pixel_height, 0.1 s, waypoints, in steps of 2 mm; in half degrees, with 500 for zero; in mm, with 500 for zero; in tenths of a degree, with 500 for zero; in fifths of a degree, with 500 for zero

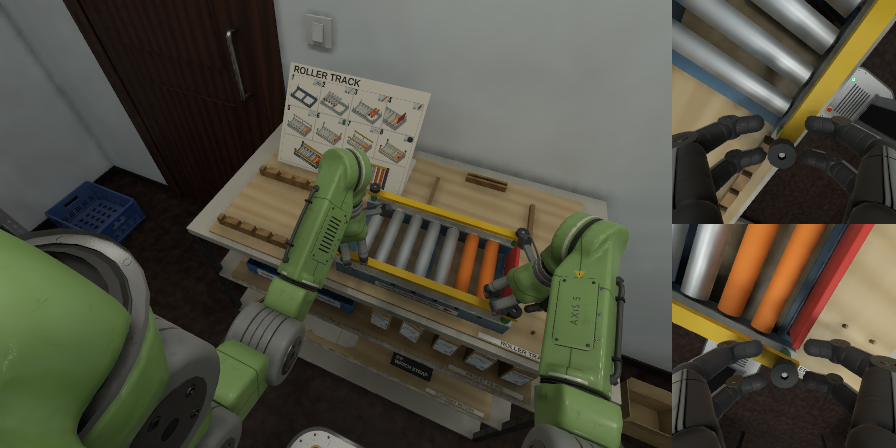R 363 646 293, -1 100 9, 100 0 10, 37, tips 19 -26 131, 18 26 130, -18 26 131, -18 -26 131. L 37 651 432, 9 100 1, 15 0 -99, 36, tips 19 26 130, 18 -26 131, -18 -26 130, -18 26 131. Base. Head 24 52. Camera 1630, 0 79 61, 100 0 0

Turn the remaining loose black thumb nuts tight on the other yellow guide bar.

R509302492500500500491t500505500i500495500m500495500r500505500 L351248490500500500489t500493501i500505500m500505500r500495500 B499500500 E498500
